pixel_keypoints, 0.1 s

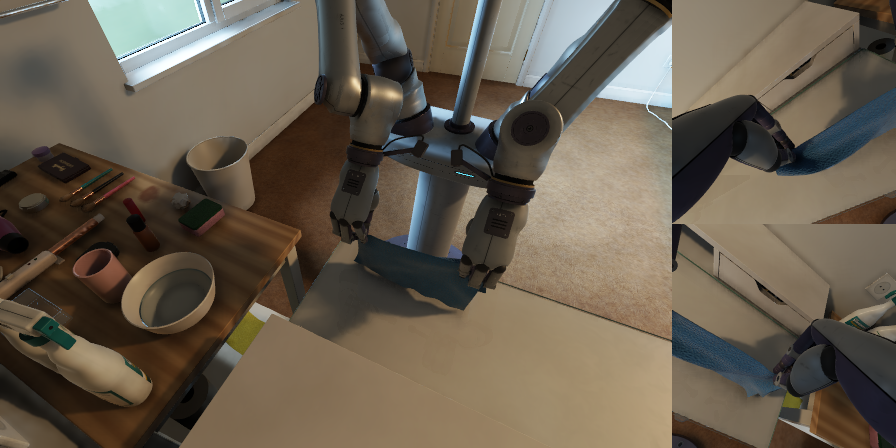R 51 22 651, 11 59 80, -46 74 -49, 0, tips 17 42 137, 23 55 138, 5 53 138, -12 53 134. L 233 83 580, 11 60 79, 41 -75 51, 0, tips 17 -41 138, 23 -55 138, 5 -54 139, -12 -53 133. Camera 1358, -5 -69 -73

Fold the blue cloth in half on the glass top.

R532420522535481516530492515t503531486i498480491m500492496r499501500 L656470527638531519636544518t504467485i498519491m500511494r500500500
